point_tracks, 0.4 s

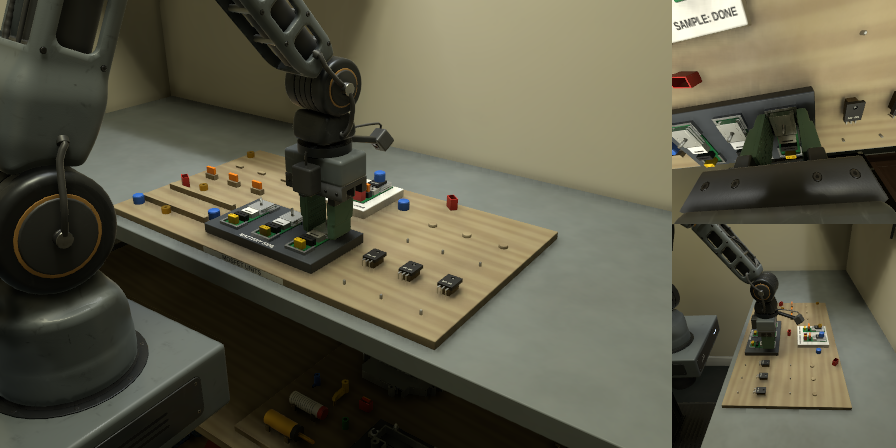R -12 -2 887, 2 90 43, 78 26 -57, 32. Base. Camera 426, -2 -90 -43
0: (323.6, 135.9, 0.835)
1: (311.2, 216.7, 0.902)
2: (340.9, 226.6, 0.872)
base: (0.000, 0.000, 0.000)

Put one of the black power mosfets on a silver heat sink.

0: (324.1, 120.7, 0.826)
1: (311.6, 203.4, 0.893)
2: (341.7, 213.0, 0.863)
